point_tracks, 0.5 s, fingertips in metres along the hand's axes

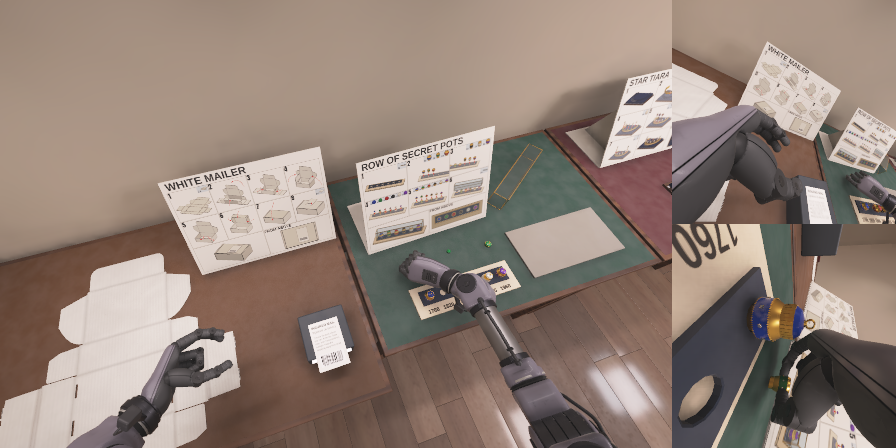R 235 107 928, -3 -41 91, -100 1 -2, 8, tips 15 29 109, 22 59 110, 5 45 63, -12 43 56, -28 40 51. L -224 247 597, 83 -9 55, 47 62 -62, 48, tips 15 -16 124, 23 -78 126, 5 -78 125, -11 -40 66, -27 -37 59. Base. Head -17 60. Camera 877, 0 -50 -87
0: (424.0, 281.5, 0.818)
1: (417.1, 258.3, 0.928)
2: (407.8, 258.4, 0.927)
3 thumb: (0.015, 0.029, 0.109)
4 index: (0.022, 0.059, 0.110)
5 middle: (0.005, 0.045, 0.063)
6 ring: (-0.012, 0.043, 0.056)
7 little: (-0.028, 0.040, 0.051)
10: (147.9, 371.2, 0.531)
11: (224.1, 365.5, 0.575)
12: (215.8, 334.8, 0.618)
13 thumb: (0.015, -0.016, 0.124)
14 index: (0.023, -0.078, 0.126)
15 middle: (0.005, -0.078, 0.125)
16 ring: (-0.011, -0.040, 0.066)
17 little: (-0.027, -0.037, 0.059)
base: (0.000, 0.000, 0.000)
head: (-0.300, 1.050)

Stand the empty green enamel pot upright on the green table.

0: (423.7, 281.8, 0.820)
1: (415.4, 258.6, 0.930)
2: (408.9, 258.7, 0.929)
3 thumb: (0.017, 0.034, 0.108)
4 index: (0.022, 0.053, 0.107)
6 ring: (-0.012, 0.042, 0.056)
7 little: (-0.027, 0.040, 0.052)
10: (147.9, 371.1, 0.531)
11: (224.1, 365.6, 0.575)
12: (215.8, 334.8, 0.618)
13 thumb: (0.015, -0.015, 0.124)
14 index: (0.023, -0.079, 0.125)
15 middle: (0.005, -0.079, 0.125)
